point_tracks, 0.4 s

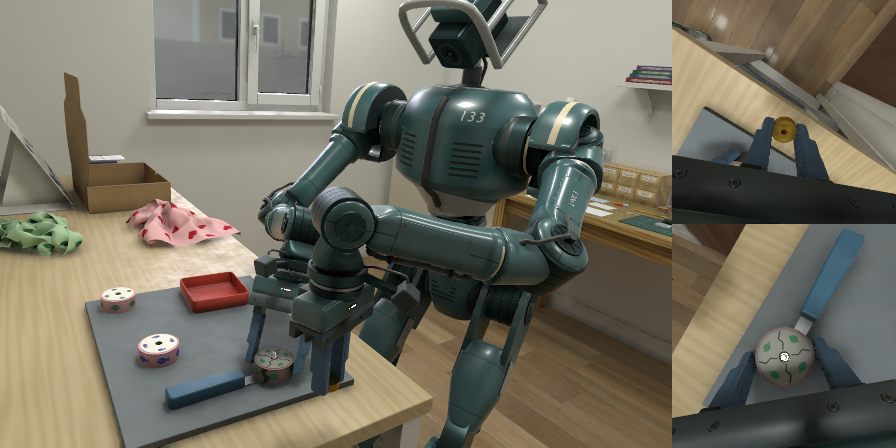R -92 206 754, -21 96 -17, -96 -16 24, 66. L -10 191 620, -8 95 30, -57 21 -80, 24. Base. Camera 1272, 8 -95 -31
0: (291.6, 281.3, 0.774)
1: (300.9, 365.8, 0.744)
2: (248.2, 352.8, 0.764)
10: (335.1, 288.6, 0.584)
11: (316.8, 384.4, 0.603)
12: (337.3, 368.4, 0.638)
base: (0.000, 0.000, 0.000)

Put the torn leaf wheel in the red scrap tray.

0: (291.8, 279.1, 0.773)
1: (295.7, 362.4, 0.744)
2: (253.2, 351.9, 0.761)
10: (334.9, 288.5, 0.584)
11: (322.6, 379.7, 0.612)
12: (331.9, 372.4, 0.628)
